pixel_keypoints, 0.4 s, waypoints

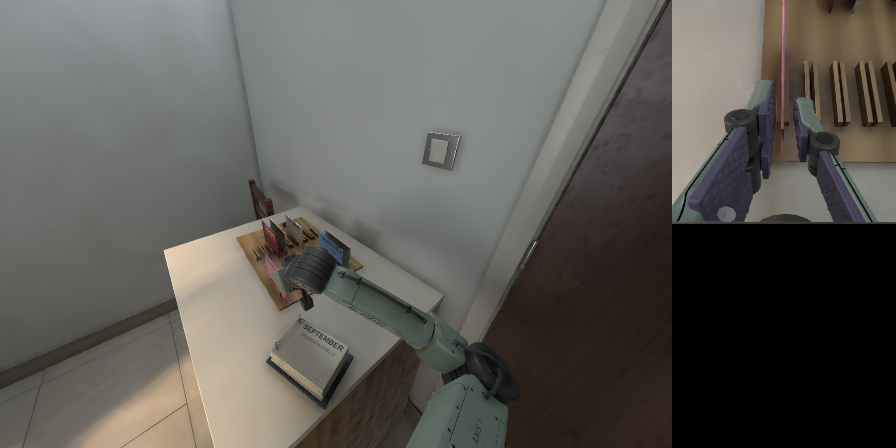R -150 150 628, -44 26 86, 81 -30 51, 14. Base. Camera 552, 0 -86 -50

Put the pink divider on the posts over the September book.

R458575506440583505451575505
